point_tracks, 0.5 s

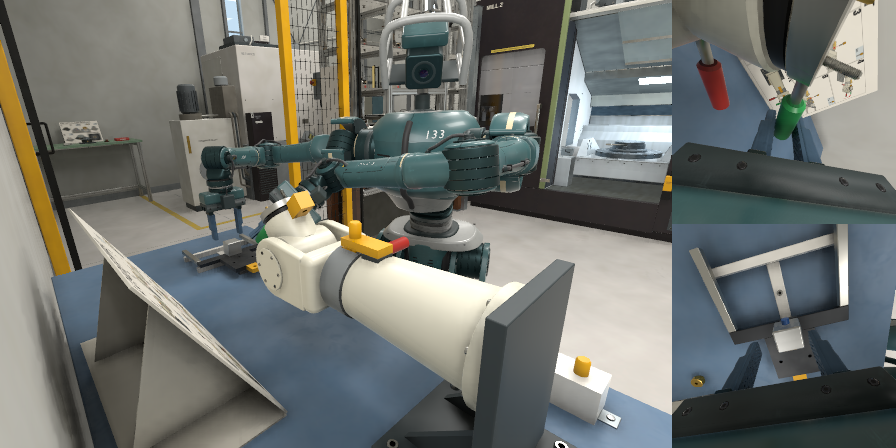R -307 23 1001, 4 95 31, 76 -24 61, 62. L -155 31 724, -71 66 -25, -68 -73 -1, 22. Base. Camera 417, -4 -95 -32
0: (220.2, 189.7, 0.963)
1: (212.5, 234.9, 0.976)
2: (239.7, 227.7, 1.026)
10: (302.1, 200.3, 0.754)
11: (252.2, 230.7, 0.724)
12: (266.3, 245.7, 0.724)
base: (0.000, 0.000, 0.000)

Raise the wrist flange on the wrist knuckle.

0: (220.7, 189.3, 0.963)
1: (212.8, 234.5, 0.976)
2: (240.1, 227.3, 1.026)
10: (310.0, 178.7, 0.718)
11: (253.4, 201.2, 0.693)
12: (263.0, 216.8, 0.703)
